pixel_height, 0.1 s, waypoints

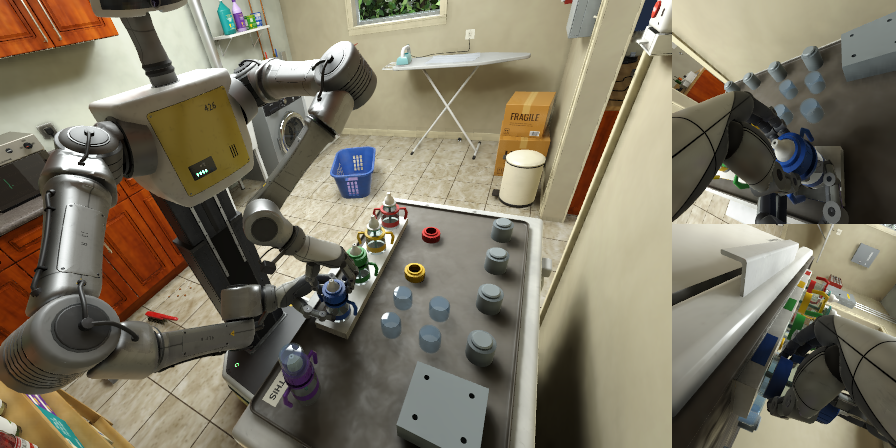R -97 606 474, 87 30 -40, 42 0 91, 50, tips 13 18 134, 25 84 136, 7 85 135, -11 85 131. L -92 538 474, -1 100 0, -100 -1 -8, 48, tips 13 -18 134, 25 -84 136, 7 -81 136, -12 -80 132. Base. Camera 658, -10 60 80, 99 16 0

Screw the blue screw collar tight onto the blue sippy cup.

R335305052500499500485t498539488i499479495m500488497r501494500 L333287120500515500483t501478496i499514498m500505498r500503499 B500500500
